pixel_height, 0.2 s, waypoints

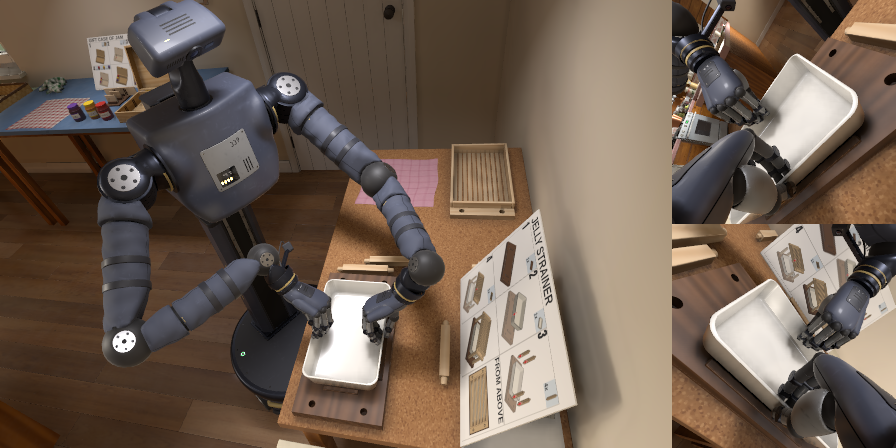R -185 855 548, -8 96 -28, 98 2 -21, 0, tips 15 39 125, 20 54 125, 3 53 126, -13 51 122, -28 49 109. L -29 855 516, -3 96 -29, 98 -3 -20, 0, tips 15 -41 124, 21 -55 125, 5 -55 125, -13 -53 122, -28 -52 109. Base. Camera 917, -11 68 72, 99 16 0

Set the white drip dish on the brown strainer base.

R317325061500501500501t500522491i500492497m501492496r502494498l500500500 L382331062500500500500t502482493i499510496m500505497r501503498l500500500
